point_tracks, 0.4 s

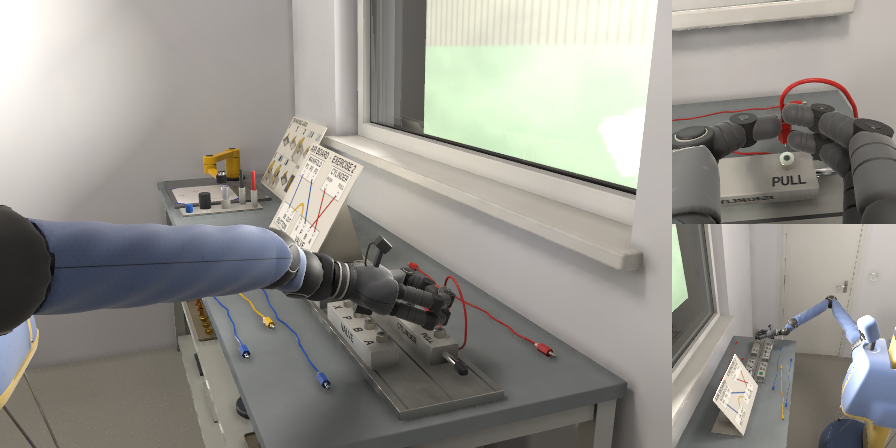R 183 127 1104, 92 19 35, 26 38 -89, 2, tips 0 -14 160, 15 7 160, -15 15 162. Base. Camera 538, -1 -96 -27
0: (379.6, 286.7, 1.062)
1: (439.8, 294.5, 1.114)
2: (445.1, 300.8, 1.094)
3: (0.000, -0.014, 0.160)
4: (0.015, 0.007, 0.160)
5: (-0.015, 0.015, 0.162)
base: (0.000, 0.000, 0.000)

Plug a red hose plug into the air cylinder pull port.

0: (379.3, 282.5, 1.060)
1: (439.9, 290.8, 1.111)
2: (444.7, 296.4, 1.093)
3: (0.000, 0.003, 0.149)
4: (0.015, -0.003, 0.154)
5: (-0.015, -0.003, 0.153)
